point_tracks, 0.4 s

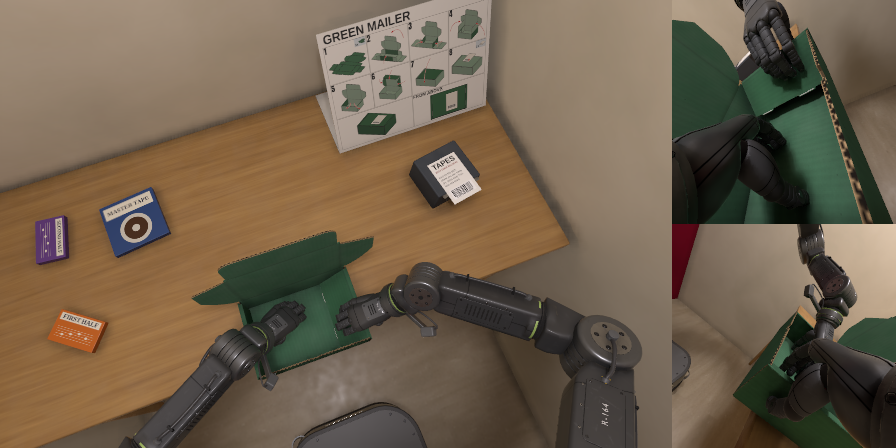R 49 217 913, -15 38 91, -93 25 -26, 37, tips 13 19 104, 17 67 105, 4 70 105, -10 69 102, -23 67 92. L -103 234 951, 1 33 94, -70 68 -23, 62, tips 12 0 105, 16 -74 105, 3 -77 105, -11 -79 102, -23 -80 90. Base. Camera 1788, 0 -34 -94
0: (370.8, 313.8, 0.804)
1: (370.1, 320.4, 0.921)
2: (345.5, 328.8, 0.906)
3: (0.013, 0.019, 0.104)
4: (0.017, 0.067, 0.105)
5: (0.004, 0.070, 0.105)
6: (-0.010, 0.069, 0.102)
7: (-0.023, 0.067, 0.092)
10: (282.1, 322.1, 0.838)
11: (275.3, 341.9, 0.941)
12: (302.0, 314.7, 0.961)
13: (0.012, 0.000, 0.105)
14: (0.016, -0.074, 0.105)
15: (0.003, -0.077, 0.105)
16: (-0.011, -0.079, 0.102)
17: (-0.023, -0.080, 0.090)
base: (0.000, 0.000, 0.000)

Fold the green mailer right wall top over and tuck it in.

0: (368.2, 313.7, 0.810)
1: (366.2, 320.7, 0.925)
2: (348.8, 326.6, 0.916)
3: (0.013, 0.026, 0.103)
4: (0.017, 0.063, 0.105)
5: (0.004, 0.069, 0.105)
6: (-0.010, 0.068, 0.102)
7: (-0.023, 0.065, 0.092)
10: (283.6, 322.5, 0.847)
11: (275.5, 343.6, 0.949)
12: (303.2, 315.8, 0.971)
14: (0.018, -0.078, 0.105)
15: (0.003, -0.079, 0.105)
16: (-0.011, -0.078, 0.103)
17: (-0.024, -0.080, 0.090)
